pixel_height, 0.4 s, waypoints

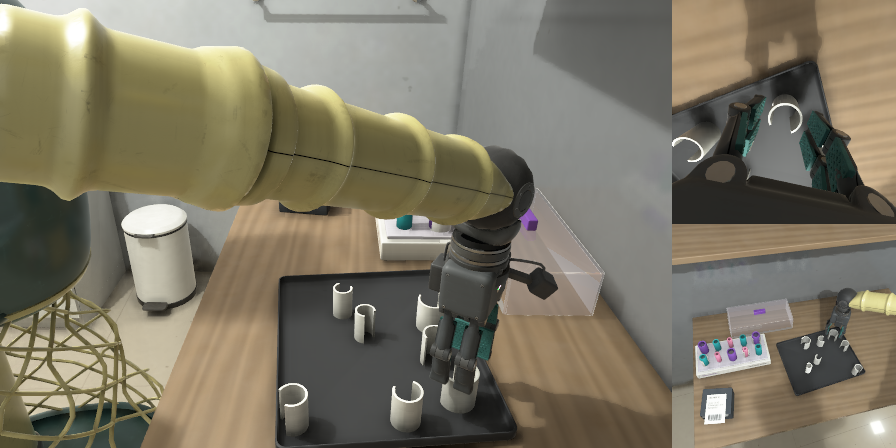R 158 451 502, 0 100 1, -53 0 -85, 57. Base. Camera 526, 0 47 88, 100 0 0

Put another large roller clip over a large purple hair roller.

R460370054500500500500 B500500500
